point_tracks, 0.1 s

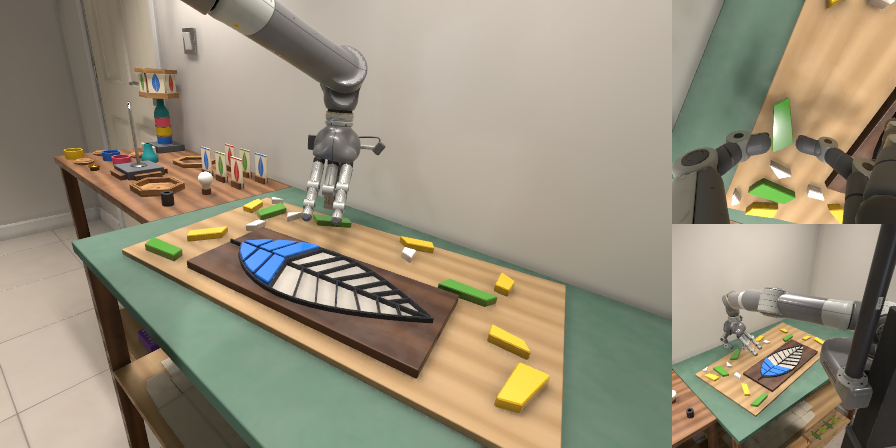R -7 -45 810, -7 93 35, -18 34 -92, 29, tips 0 -28 158, 30 125 157, 0 25 160, -30 123 159. Base. Camera 339, 6 -92 -39
0: (336.0, 151.2, 0.767)
1: (334.0, 200.6, 0.832)
2: (330.0, 206.7, 0.787)
3: (0.000, -0.028, 0.158)
4: (0.030, 0.125, 0.157)
5: (0.000, 0.025, 0.160)
6: (-0.030, 0.123, 0.159)
base: (0.000, 0.000, 0.000)

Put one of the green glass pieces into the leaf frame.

0: (336.0, 155.9, 0.771)
1: (334.1, 204.8, 0.836)
2: (330.1, 211.0, 0.791)
3: (0.000, -0.027, 0.158)
6: (-0.030, 0.125, 0.157)
